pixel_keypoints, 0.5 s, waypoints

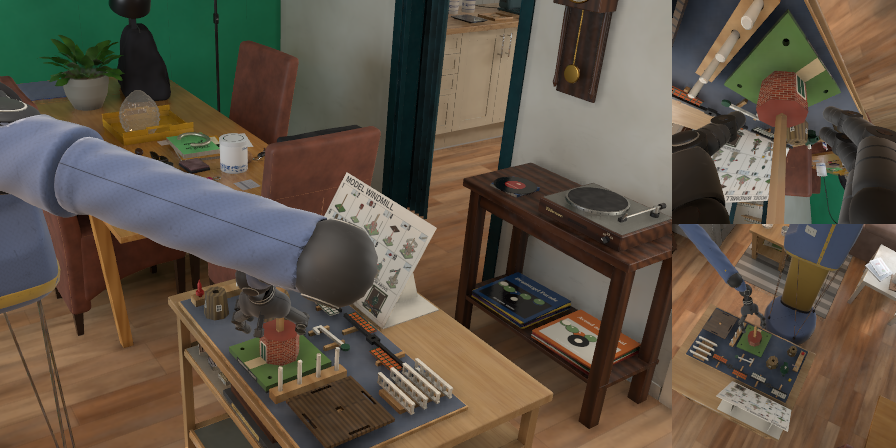R -143 232 1740, 7 49 87, -98 -11 14, 102, tips 0 -63 176, 15 61 178, -15 61 178. Base. Camera 1126, 4 -90 -44

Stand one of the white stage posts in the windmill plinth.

R430617498459657497417645497t500512500i500488500m500488500 B500500500
